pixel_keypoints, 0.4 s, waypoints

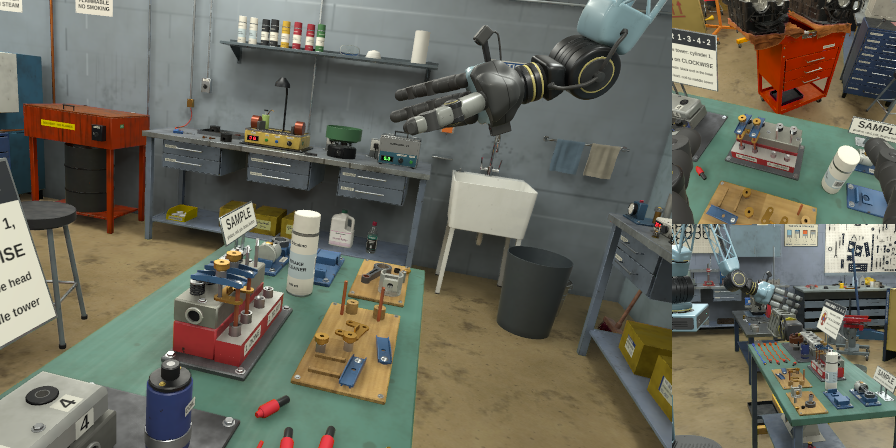R 118 -168 776, -96 28 7, -1 -29 96, 151, tips 0 -89 176, 30 125 157, 0 86 179, -30 125 157. Camera 415, 12 -96 -27

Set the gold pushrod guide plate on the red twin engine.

R632329507575401541556365491t500515500i500500500m500483500r500500500
